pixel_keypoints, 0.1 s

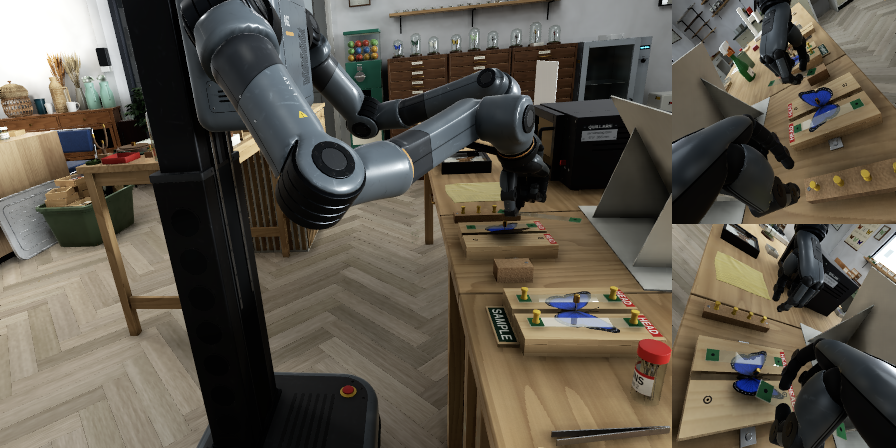R 347 -19 844, 9 94 34, 69 -30 65, 7, tips 17 29 108, 25 61 109, 6 44 65, -13 41 59. L 418 -100 1026, 8 93 35, -21 -33 92, 8, tips 17 -29 124, 25 -63 125, 6 -44 75, -13 -41 67. Base. Camera 395, -8 -93 -35

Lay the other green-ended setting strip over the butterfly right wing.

R673389513669483514672478511t501504498i500496497m500500500r500500500 L681357500674432503683437497t500500500i500500500m500500500r500500500 B500500500
